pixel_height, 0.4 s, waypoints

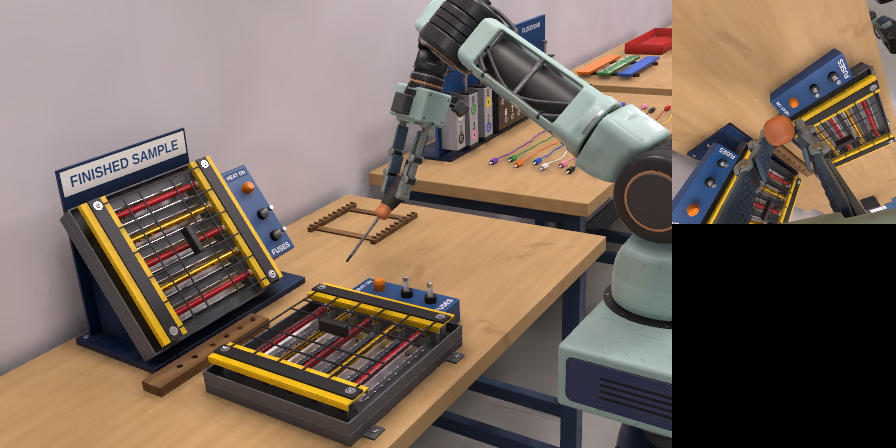R 73 486 1450, -34 92 -20, 52 1 -85, 33. Base. Camera 714, -3 36 93, 100 8 0

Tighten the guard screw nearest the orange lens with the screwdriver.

R386179249509450490468 B500500500
